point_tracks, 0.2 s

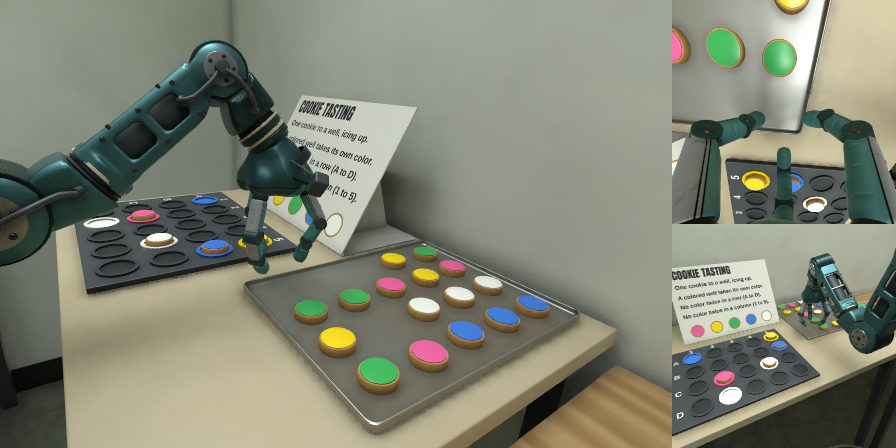R -86 41 560, -6 94 33, -98 1 -20, 53, tips 0 -34 152, 30 17 153, -30 17 153. Base. Camera 296, 5 -94 -33
0: (274.6, 168.1, 0.520)
1: (299.6, 251.5, 0.567)
2: (247.6, 252.6, 0.553)
3: (0.000, -0.034, 0.152)
4: (0.030, 0.017, 0.153)
5: (-0.030, 0.017, 0.153)
base: (0.000, 0.000, 0.000)

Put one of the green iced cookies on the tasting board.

0: (296.8, 180.1, 0.492)
1: (321.7, 267.2, 0.537)
2: (267.6, 268.1, 0.526)
